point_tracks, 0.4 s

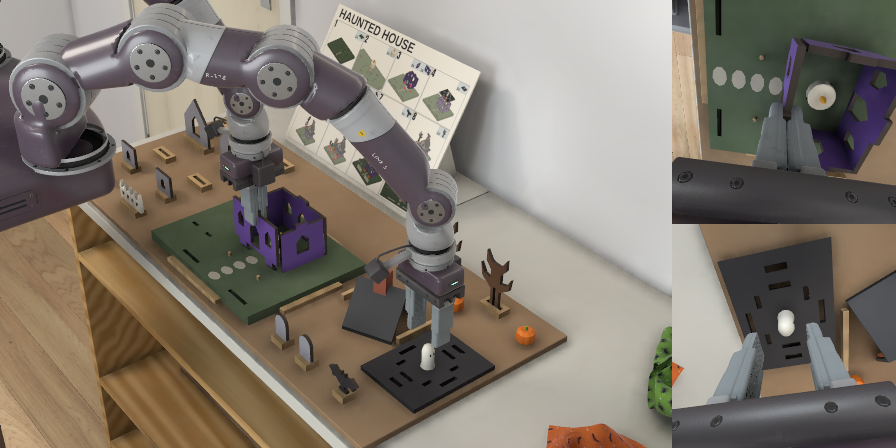R 136 153 1632, 2 84 54, -60 -42 68, 44. L -135 -16 1859, 1 84 54, 80 -33 49, 5. Base. Camera 1107, -2 -84 -54
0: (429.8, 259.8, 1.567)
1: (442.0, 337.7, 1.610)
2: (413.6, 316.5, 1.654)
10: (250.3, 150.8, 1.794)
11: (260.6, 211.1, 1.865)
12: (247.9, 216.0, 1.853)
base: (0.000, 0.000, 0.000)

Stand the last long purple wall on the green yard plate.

0: (429.9, 259.9, 1.567)
1: (442.0, 337.8, 1.610)
2: (413.7, 316.6, 1.654)
10: (253.0, 153.7, 1.800)
11: (261.8, 214.2, 1.869)
12: (251.8, 218.1, 1.859)
